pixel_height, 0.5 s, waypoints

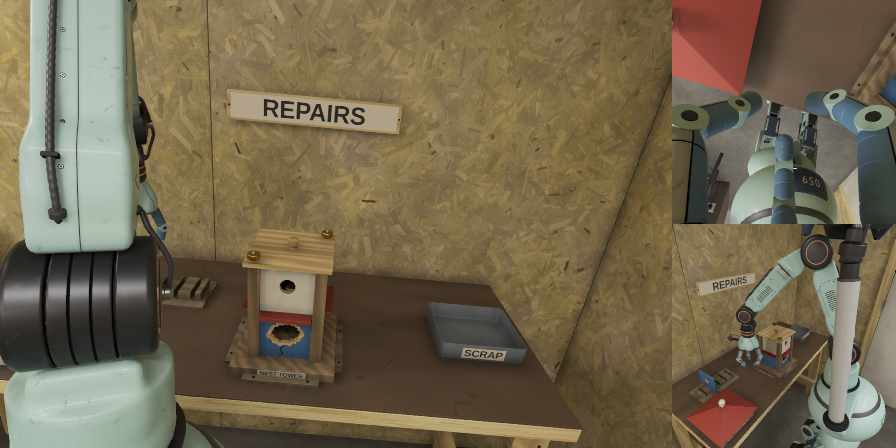R -364 375 699, 0 100 0, 98 0 -21, 42, tips 0 -29 147, 25 15 147, -25 15 147. Base. Camera 610, 3 37 93, 100 -9 0

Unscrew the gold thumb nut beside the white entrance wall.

R202235289500585500501i500500500m500500500 B500500500
